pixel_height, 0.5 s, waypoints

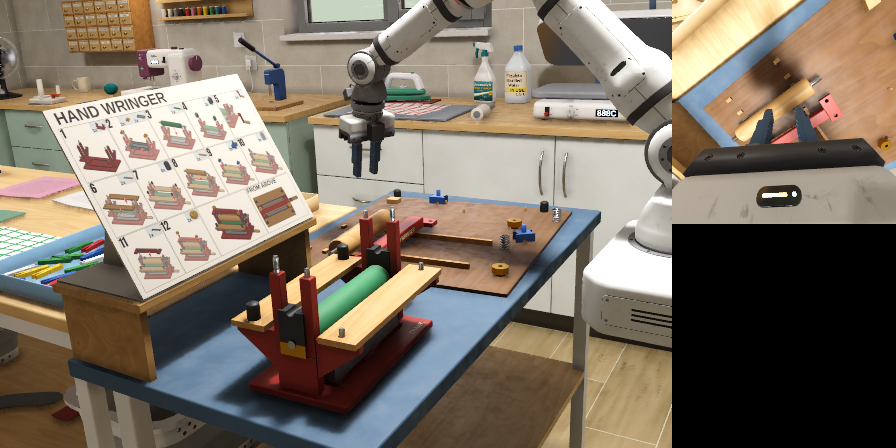R 40 368 1536, -8 99 14, 87 0 49, 31. Base. Camera 528, -2 30 95, 100 6 0

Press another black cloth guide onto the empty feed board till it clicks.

R384154151505531502500 B500500500
